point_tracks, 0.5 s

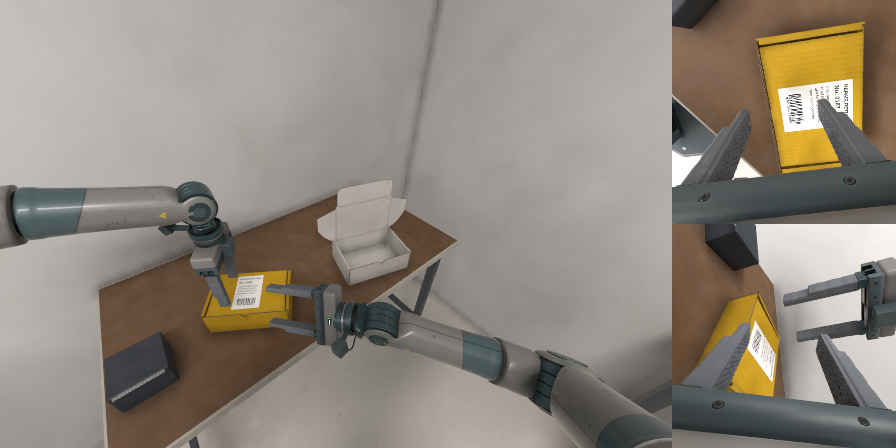R -149 196 627, -94 -4 33, -4 -97 -22, 80. L -278 163 674, 0 79 61, -10 -61 79, 80. Base. Camera 703, 0 -79 -61
0: (319.2, 312.1, 0.588)
1: (275.0, 323.0, 0.638)
2: (271.2, 285.5, 0.616)
10: (214.6, 252.7, 0.601)
11: (231.8, 271.5, 0.714)
12: (223.0, 302.5, 0.635)
base: (0.000, 0.000, 0.000)

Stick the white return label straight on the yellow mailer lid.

0: (346.5, 303.3, 0.555)
1: (297.4, 315.3, 0.605)
2: (294.4, 275.5, 0.583)
10: (185.1, 234.1, 0.540)
11: (209.1, 257.8, 0.653)
12: (196.2, 290.4, 0.574)
